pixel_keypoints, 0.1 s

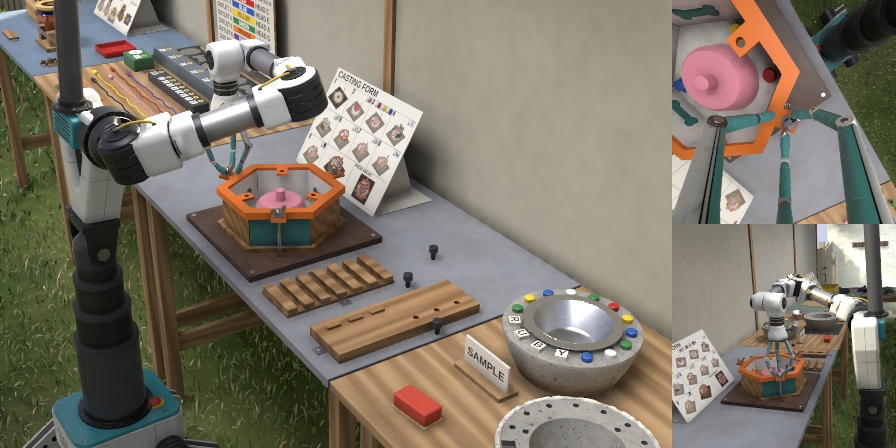R -268 -144 2389, 1 88 47, -82 -27 51, 32, tips 0 -22 200, 19 8 200, -20 14 200. Base. Camera 1138, -1 -88 -47

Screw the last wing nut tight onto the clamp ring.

R392349500404418500386410501t500495500i504519500m500489497 B500500500
